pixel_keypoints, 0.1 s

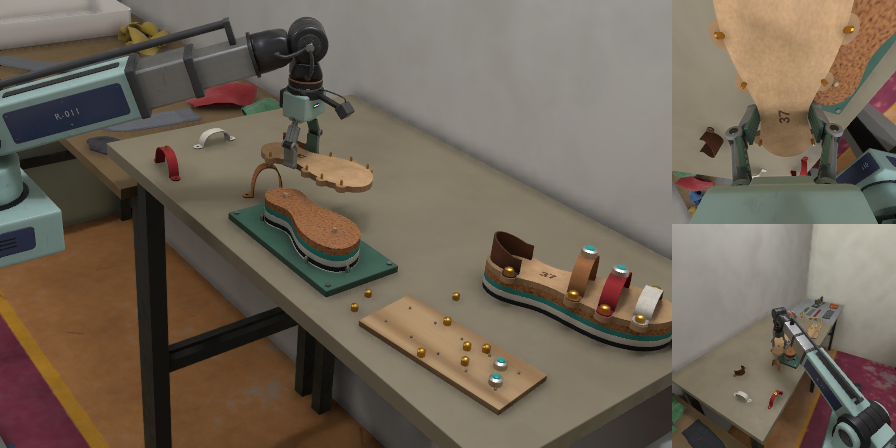R -66 -132 1648, -7 87 49, -54 38 -75, 63. Base. Camera 795, 7 -87 -48

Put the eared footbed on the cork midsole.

R468330466479413462450428470
